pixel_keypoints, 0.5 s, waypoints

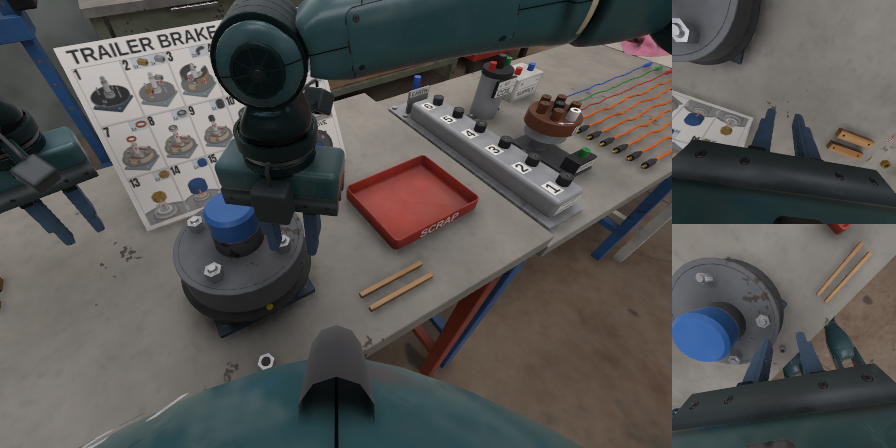R -50 19 382, 0 67 74, 99 12 -11, 34. L -337 5 430, 1 67 75, -78 47 -42, 25. Base. Camera 451, 0 -66 -75

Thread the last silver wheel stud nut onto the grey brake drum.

R457461501450593460484553541 L178392500 B500500500
